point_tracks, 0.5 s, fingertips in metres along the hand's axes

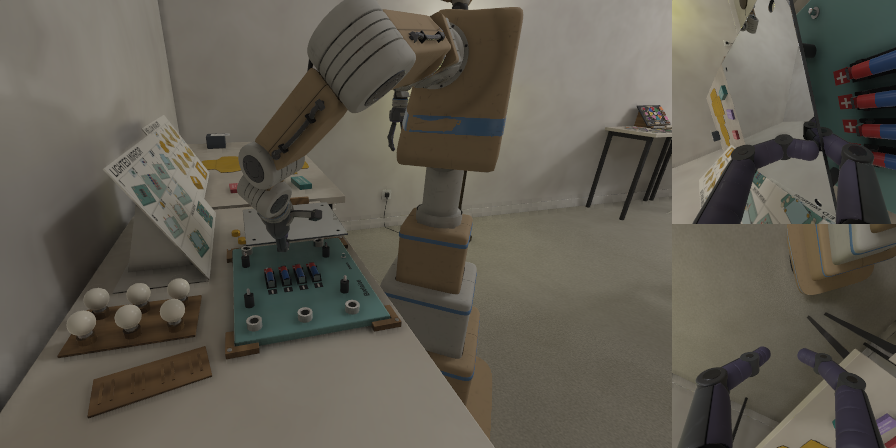R 237 -304 1367, -1 92 39, -67 28 -69, 29, tips 0 -23 146, 0 23 147. L -111 13 793, 2 28 96, -3 96 -28, 0, tips 0 20 141, 0 21 111. Base. Camera 425, 1 -92 -39
0: (398.1, 113.6, 1.320)
1: (399.0, 144.7, 1.384)
2: (392.1, 146.3, 1.350)
3 thumb: (0.000, -0.023, 0.146)
4 index: (0.000, 0.023, 0.147)
10: (276.6, 212.3, 0.678)
11: (285.8, 233.0, 0.790)
12: (286.5, 224.5, 0.796)
13 thumb: (0.000, 0.020, 0.141)
14 index: (0.000, 0.021, 0.111)
base: (0.000, 0.000, 0.000)

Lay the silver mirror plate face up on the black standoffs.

0: (398.1, 113.5, 1.320)
1: (399.0, 144.7, 1.384)
2: (392.0, 146.3, 1.350)
3 thumb: (0.000, -0.024, 0.146)
4 index: (0.000, 0.023, 0.146)
10: (273.6, 236.6, 0.583)
11: (284.8, 256.0, 0.695)
12: (285.5, 246.2, 0.701)
13 thumb: (0.000, 0.008, 0.136)
14 index: (0.000, 0.024, 0.112)
